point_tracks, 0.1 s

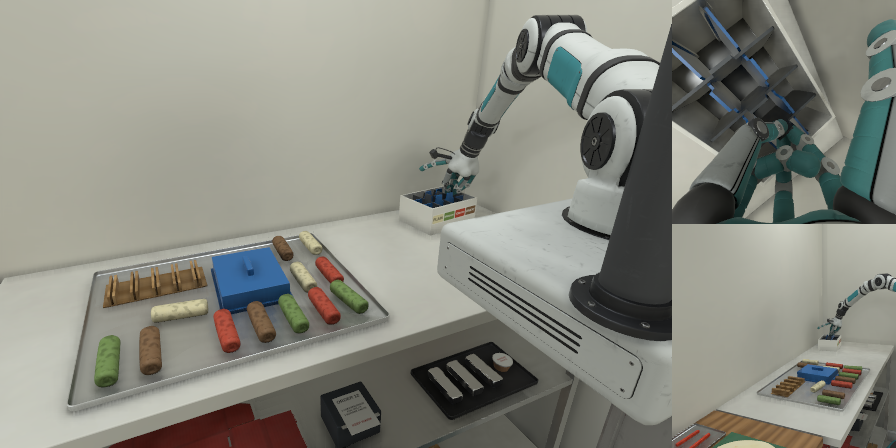R 372 -110 1324, -19 71 68, 86 -22 47, 1, tips 0 -6 146, 111 -36 130, 6 8 147, -6 8 147, 20 6 93. Base. Camera 1375, 0 -92 -39
0: (463.8, 159.3, 1.242)
1: (446.6, 189.9, 1.319)
2: (451.3, 188.7, 1.329)
3: (0.000, -0.006, 0.146)
4: (0.111, -0.036, 0.130)
5: (0.006, 0.008, 0.147)
6: (-0.006, 0.008, 0.147)
7: (0.020, 0.006, 0.093)
base: (0.000, 0.000, 0.000)

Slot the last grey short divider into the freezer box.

0: (463.1, 160.0, 1.246)
1: (446.1, 190.5, 1.322)
2: (450.6, 189.4, 1.332)
3: (0.000, 0.001, 0.141)
4: (0.111, -0.037, 0.129)
5: (-0.002, -0.001, 0.140)
6: (0.002, -0.001, 0.140)
